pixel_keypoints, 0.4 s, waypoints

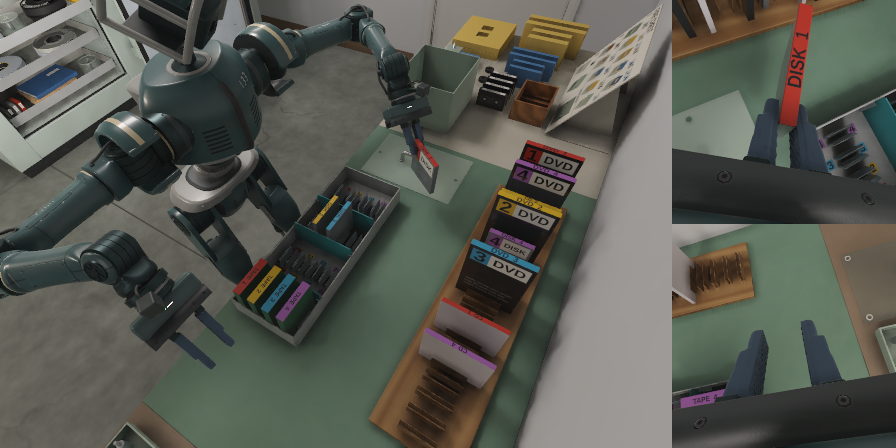R -187 198 620, 63 73 28, -57 68 -46, 31. L 210 -194 1021, 32 93 19, -93 35 -15, 12. Base. Camera 892, -7 -60 -79

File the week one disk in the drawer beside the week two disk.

R323611499392667500369707500 L545320476545394480553392475 B500500500
